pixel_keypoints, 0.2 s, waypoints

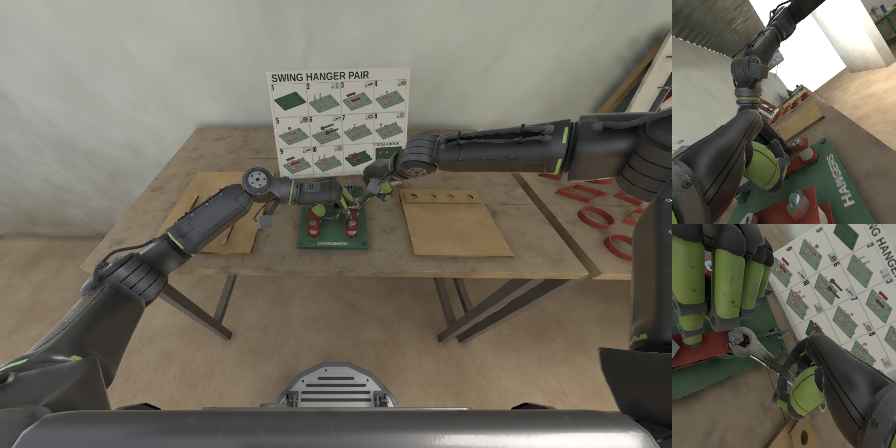R 115 -84 639, 13 54 83, -59 -63 50, 5, tips 18 33 107, 18 60 107, 6 45 63, -10 43 56, -22 42 51. L 30 -18 563, 62 50 60, -78 40 48, 0, tips 22 -44 80, 17 -49 125, 6 -44 74, -10 -40 66, -23 -39 60. Base. Head 0 50. Camera 463, 0 -64 -76

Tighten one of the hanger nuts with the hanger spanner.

R539409493540460497536454491t502523485i505480486m500499501r500500501l500500501 L480451517508495517514490517t500500500i502511496m500501500r500500500l501501500 B500500500
